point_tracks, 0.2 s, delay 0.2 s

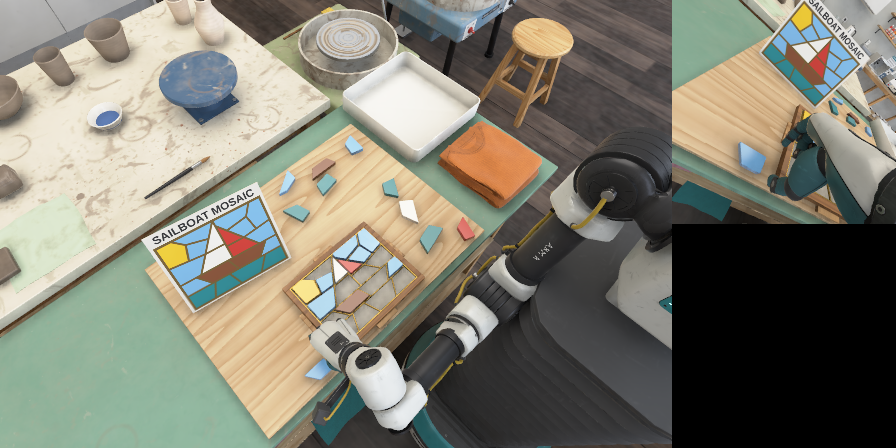R -16 269 835, 0 47 88, -66 -66 35, 30, tips 15 16 124, 15 78 126, 6 44 74, -10 40 66, -22 40 59. Base. Camera 924, -1 -49 -87
0: (326.0, 340.7, 0.729)
1: (335.2, 362.2, 0.826)
2: (319.4, 343.5, 0.844)
3: (0.015, 0.016, 0.124)
4: (0.015, 0.078, 0.126)
5: (0.006, 0.044, 0.074)
6: (-0.010, 0.040, 0.066)
7: (-0.022, 0.040, 0.059)
base: (0.000, 0.000, 0.000)

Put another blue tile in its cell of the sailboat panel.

0: (315.4, 354.9, 0.718)
1: (325.6, 375.3, 0.815)
2: (309.8, 356.2, 0.832)
5: (0.006, 0.043, 0.074)
7: (-0.021, 0.040, 0.059)
